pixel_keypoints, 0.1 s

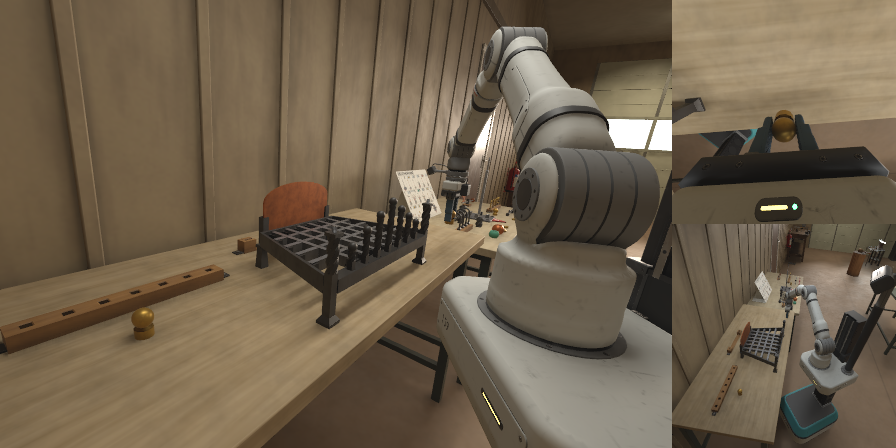R 379 -24 1043, -6 96 26, 60 -17 78, 31. Base. Camera 329, 7 -96 -26

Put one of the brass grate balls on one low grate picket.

R614416451608475463609473442 B500500500
